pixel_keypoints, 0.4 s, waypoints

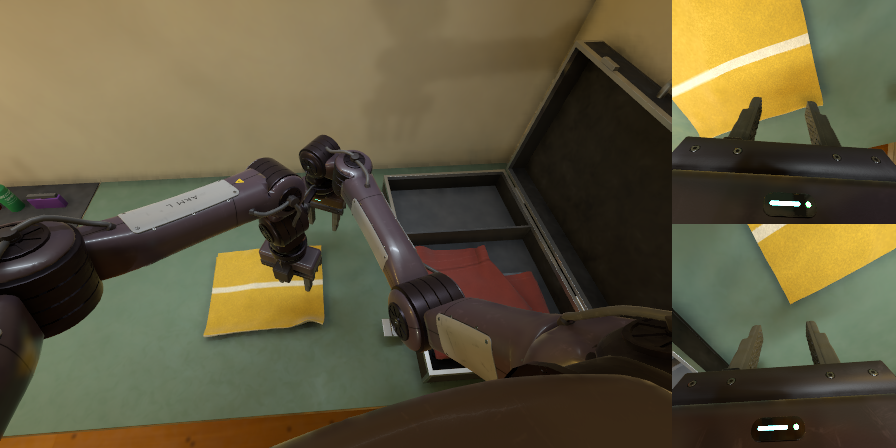R -30 -5 811, 0 61 79, -94 -27 21, 50. L -88 123 713, 0 61 79, 94 27 -20, 50. Base. Head -20 52. Camera 760, 0 -61 -79

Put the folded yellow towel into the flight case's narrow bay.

R485445501500501501474490501 L453538501474590501444576501 B496442631
